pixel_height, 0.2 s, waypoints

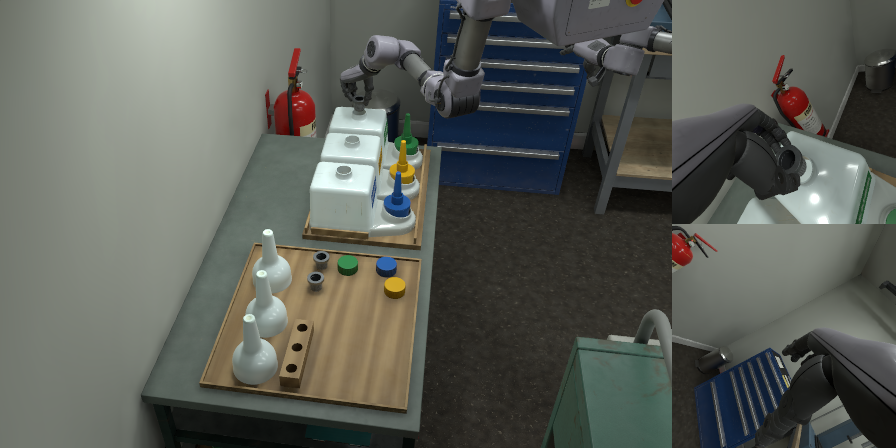R 695 904 1821, 10 77 63, -54 -49 68, 96, tips 15 -12 123, 26 105 124, 5 106 125, -16 106 122, -40 102 103. L 56 998 1809, 3 100 2, 72 -1 -70, 36, tips 15 -20 124, 23 -72 126, 5 -71 125, -12 -43 56, -28 -40 51. Base. Camera 1234, -1 63 77, 100 1 0

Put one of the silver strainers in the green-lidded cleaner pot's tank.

R577064329t500500500i500500500r500500500 L358101223500500500485t501488498i499506499m500505499r500500500l500500500 B500500500
